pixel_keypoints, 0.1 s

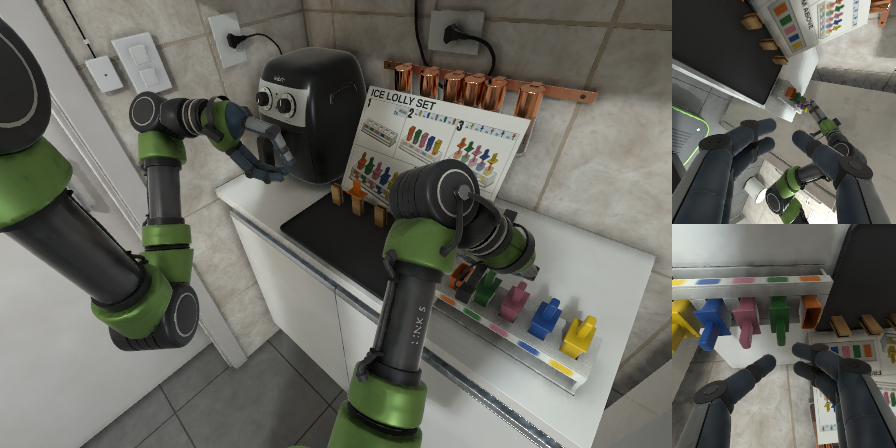R 255 61 511, 42 28 86, -77 -39 50, 17, tips 0 -17 144, 12 17 146, -12 17 146. L -96 -104 562, 81 56 17, 52 -55 -66, 17, tips 0 18 145, 12 -17 147, -12 -17 147. Base. Camera 1489, -9 -75 -66

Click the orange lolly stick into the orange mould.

R643479543647521549622510541t500498501i500501501m500500500 L387350501449402504442420497t500500500i500501500m500500500 B500500500
